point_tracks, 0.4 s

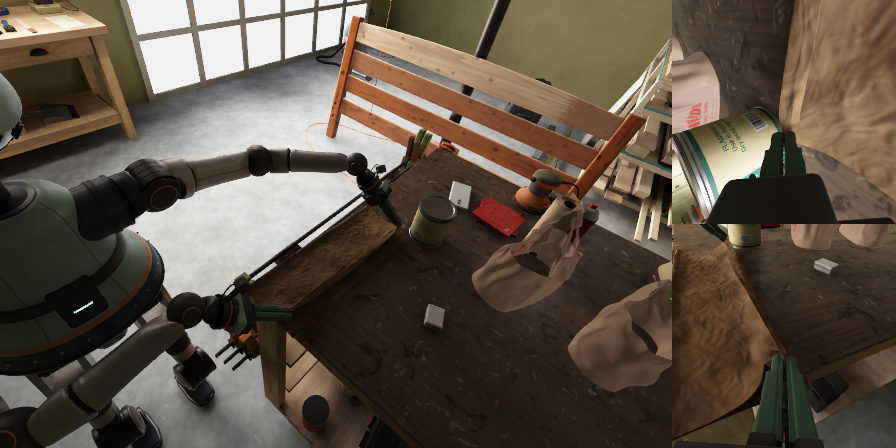R -119 212 772, 72 21 66, 37 69 -62, 2. L 193 -9 1041, 59 72 36, -70 23 68, 2. Camera 1714, 12 -69 -71
0: (237.8, 311.3, 0.692)
1: (283.2, 309.1, 0.779)
2: (285.7, 317.1, 0.765)
10: (375.3, 191.4, 0.998)
11: (393.0, 220.9, 1.048)
12: (398.7, 219.3, 1.033)

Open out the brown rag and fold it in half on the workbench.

0: (242.4, 318.3, 0.703)
1: (286.2, 317.3, 0.789)
2: (288.3, 324.7, 0.777)
10: (377.6, 199.0, 1.008)
11: (394.7, 228.1, 1.058)
12: (399.9, 226.8, 1.045)
